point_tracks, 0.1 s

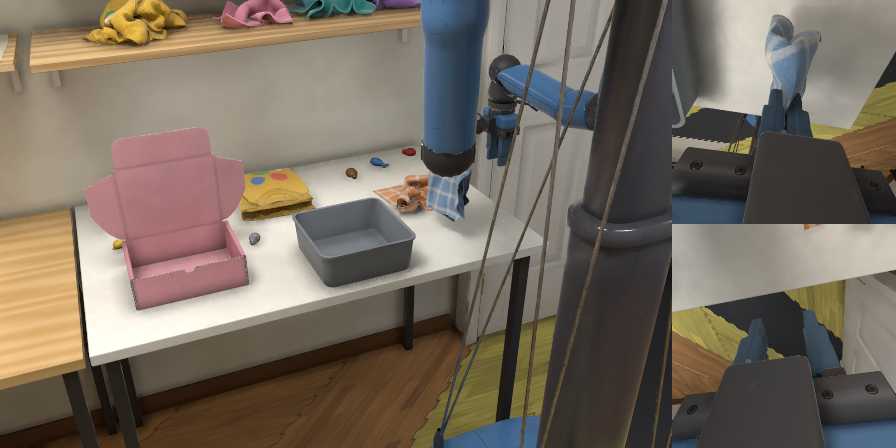R 409 -168 1685, 4 88 48, -36 -44 82, 38. L 267 -129 1552, 3 88 48, 93 -20 31, 7. Base. Camera 1584, -3 -88 -48
0: (500.6, 111.2, 1.628)
1: (503.2, 160.7, 1.661)
2: (490.3, 152.5, 1.710)
10: (452.7, 118.8, 1.494)
11: (454.8, 166.8, 1.556)
12: (444.8, 168.8, 1.548)
base: (0.000, 0.000, 0.000)

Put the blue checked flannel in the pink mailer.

0: (501.6, 111.3, 1.627)
1: (503.4, 161.0, 1.660)
2: (490.5, 152.8, 1.708)
10: (452.7, 118.8, 1.494)
11: (454.7, 166.9, 1.556)
12: (445.0, 168.8, 1.548)
